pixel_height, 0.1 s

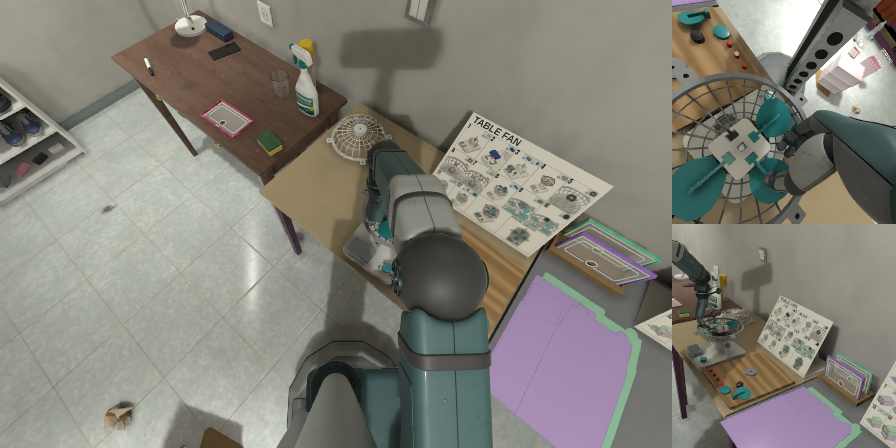R 137 715 384, 28 85 45, -37 53 -76, 35, tips 15 22 124, 21 71 125, 4 71 125. Base. Head 90 65. Camera 884, 0 91 42, 100 0 0

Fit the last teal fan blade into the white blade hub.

R382205193500500500499t500500500i500499500m500500500 B500500500
